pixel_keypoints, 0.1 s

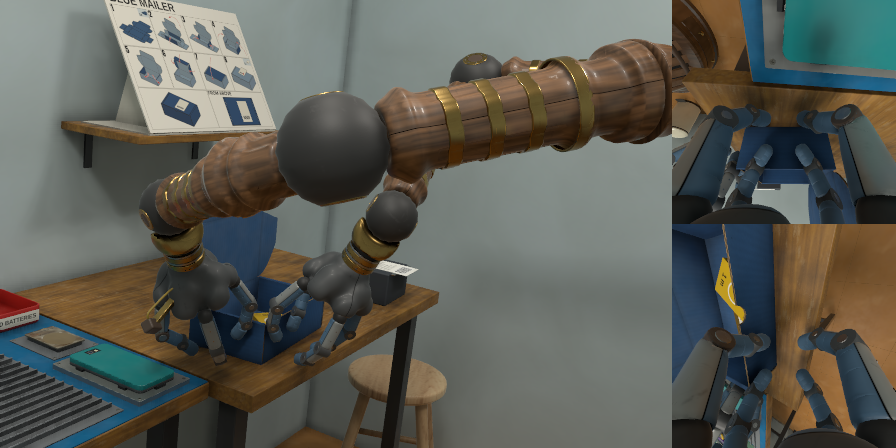R -65 199 1238, -54 75 38, 21 56 -80, 60, tips 0 -40 179, 39 0 179, 0 40 179, -40 0 179. L -205 192 1200, 12 77 63, -93 30 -19, 56, tips 0 38 179, 38 0 179, 0 -38 178, -38 0 179. Base. Camera 1309, 11 -97 -21

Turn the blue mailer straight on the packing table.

R495596500456647501461691504t500500499i500500500m500500500r500500500 L354589508350676508396654506t500500500i501500500m499500500r499499500 B500500500
